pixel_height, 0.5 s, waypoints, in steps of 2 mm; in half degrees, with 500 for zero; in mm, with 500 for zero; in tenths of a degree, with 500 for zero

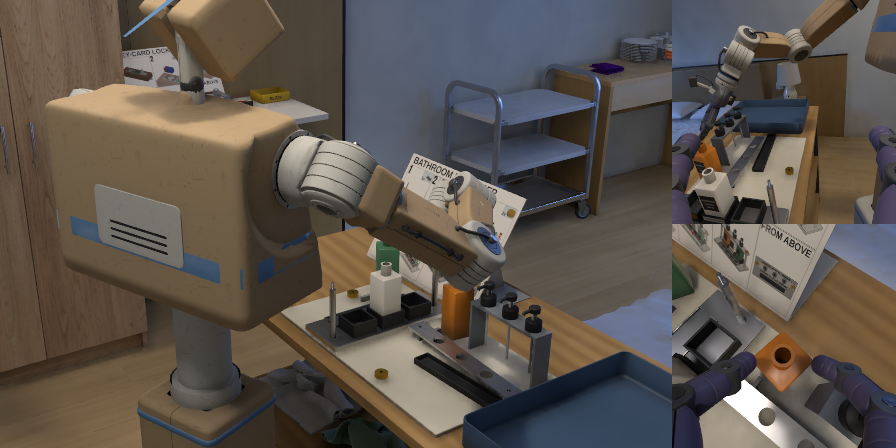R 260 775 1700, 22 79 57, 93 0 -36, 42, tips 0 -30 146, 0 29 146. L -149 624 1740, 73 7 -68, -69 7 -72, 126, tips 0 75 146, 0 -74 147. Base. Camera 1784, 0 37 93, 100 0 0

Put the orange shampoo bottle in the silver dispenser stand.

R458279482500500500501t500500500i500500500 L264189580500500500500
